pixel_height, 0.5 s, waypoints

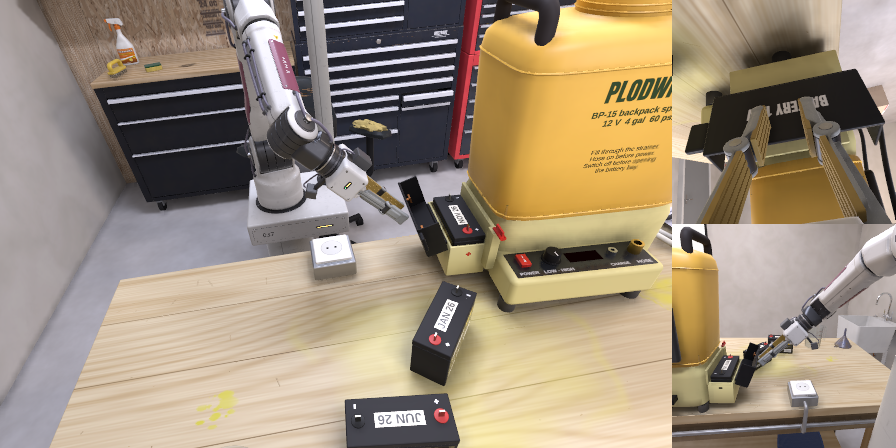R 96 476 643, 70 71 6, -8 0 100, 30. Camera 635, -4 62 79, 100 7 0

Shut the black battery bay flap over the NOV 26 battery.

R418193193
